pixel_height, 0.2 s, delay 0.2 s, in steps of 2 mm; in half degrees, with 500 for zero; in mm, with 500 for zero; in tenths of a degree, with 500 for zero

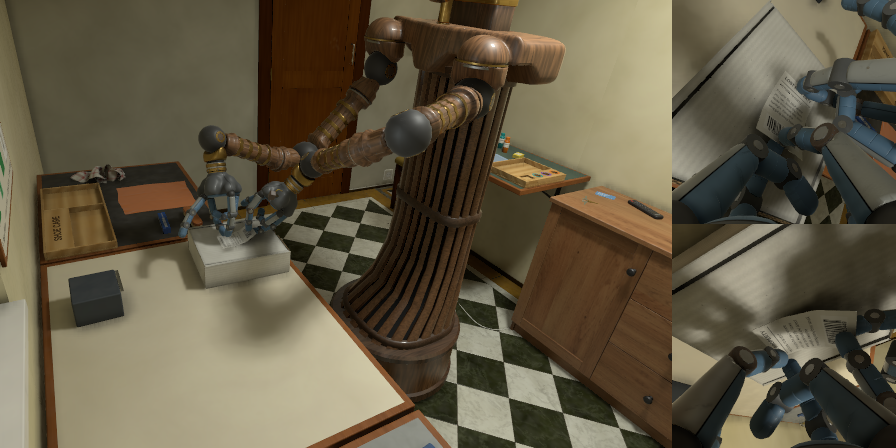R -277 693 1209, 21 89 -40, 69 -42 -59, 0, tips 0 -7 177, -26 0 114, 0 11 180, -140 0 161. L -204 696 1245, -64 74 -20, -66 -67 -34, 0, tips 0 4 175, -26 0 113, 0 -10 179, -139 0 161. Base. Camera 1568, 4 47 88, 100 -9 0

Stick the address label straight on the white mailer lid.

R224231436500500500500t500499500i501500500m500499500r500500500 L250227436500500500501t500494496i500500500m500511494r499500499 B500500500
